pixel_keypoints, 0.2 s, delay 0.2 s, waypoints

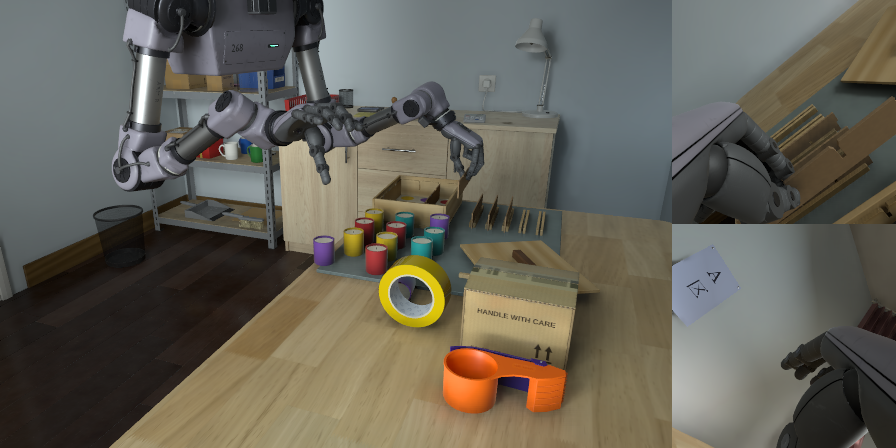R 4 -120 906, 50 73 -47, 38 -67 -63, 96, tips 15 -12 123, 26 105 124, 5 106 125, -16 106 122, -40 102 103. L 339 -129 1406, 6 94 33, -91 -8 40, 0, tips 15 -41 124, 21 -53 126, 5 -52 125, -12 -42 56, -28 -39 51. Base. Camera 496, -2 -94 -35

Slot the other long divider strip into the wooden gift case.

R469324500489429500515352499 L594353526587419526595420527t503476489i499515493m500510495r500500500l500500500 B500500500
